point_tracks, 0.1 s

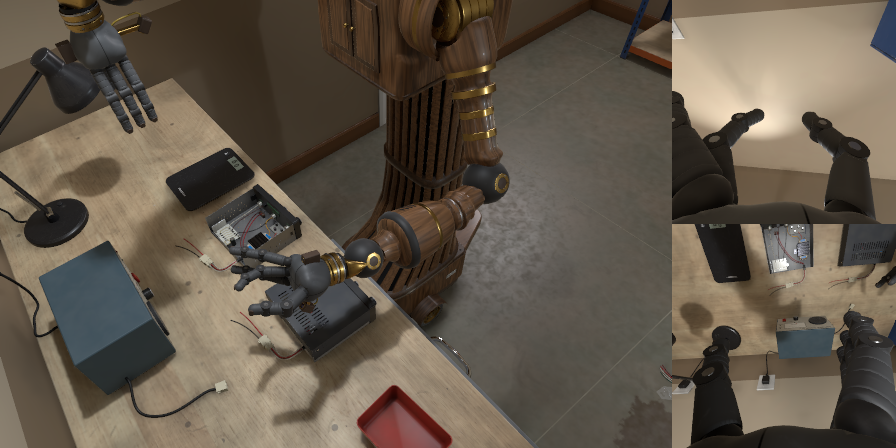R -385 -225 901, 8 64 76, 59 58 -55, 126, tips 0 -75 145, 23 74 147, 0 74 147, -23 74 147. L -147 125 854, -86 25 -44, 51 53 -68, 44, tips 0 31 145, 23 -103 128, 0 -31 146, -23 -103 128. Camera 1147, -8 -64 -76
0: (93.0, 37.7, 0.810)
1: (109.0, 81.8, 0.942)
2: (137.9, 117.7, 0.861)
3: (0.000, -0.075, 0.145)
4: (0.023, 0.074, 0.147)
5: (0.000, 0.074, 0.147)
6: (-0.023, 0.074, 0.147)
10: (311.0, 274.8, 0.907)
11: (257.0, 307.7, 0.832)
12: (242.4, 284.3, 0.876)
13: (0.000, 0.031, 0.145)
14: (0.023, -0.103, 0.128)
15: (0.000, -0.031, 0.146)
16: (-0.023, -0.103, 0.128)

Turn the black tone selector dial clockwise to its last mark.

0: (93.0, 37.6, 0.810)
1: (109.0, 81.8, 0.942)
2: (137.9, 117.6, 0.861)
10: (298.8, 283.3, 0.930)
11: (251.9, 329.5, 0.865)
12: (233.7, 303.9, 0.899)
13: (0.000, 0.032, 0.146)
14: (0.023, -0.104, 0.128)
16: (-0.023, -0.104, 0.128)
